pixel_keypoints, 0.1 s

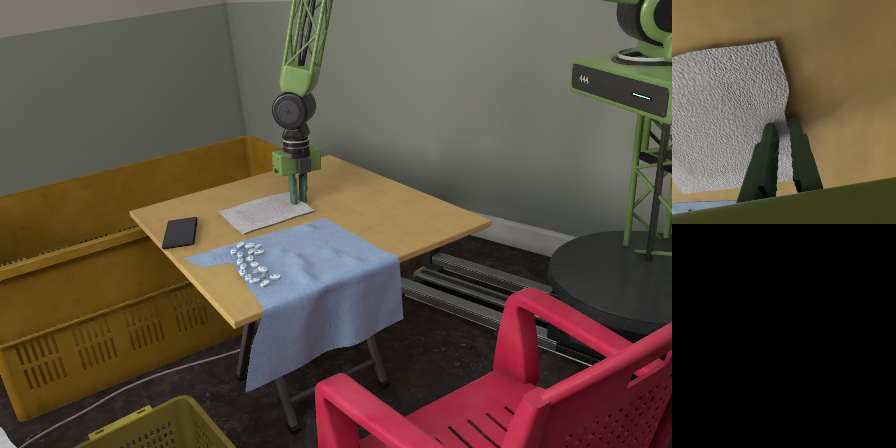R -93 -50 1541, 2 93 38, 86 -21 46, 14. Camera 1091, -9 -91 -41

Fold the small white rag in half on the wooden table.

R459402500458473502467469500
